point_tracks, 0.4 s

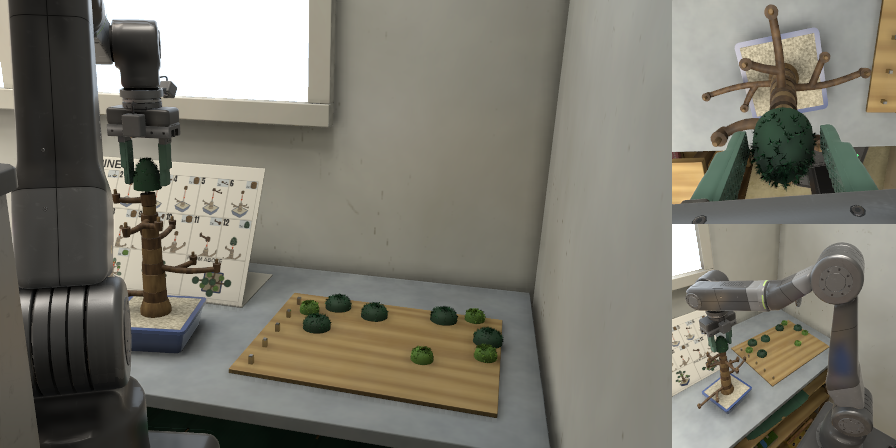R -327 -81 1099, -2 96 29, 98 7 -16, 55. Base. Camera 555, 2 -96 -29
0: (141.6, 106.7, 1.064)
1: (126.3, 175.3, 1.105)
2: (166.7, 177.8, 1.093)
base: (0.000, 0.000, 0.000)

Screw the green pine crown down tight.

0: (141.4, 106.7, 1.064)
1: (129.4, 175.3, 1.105)
2: (163.3, 177.7, 1.093)
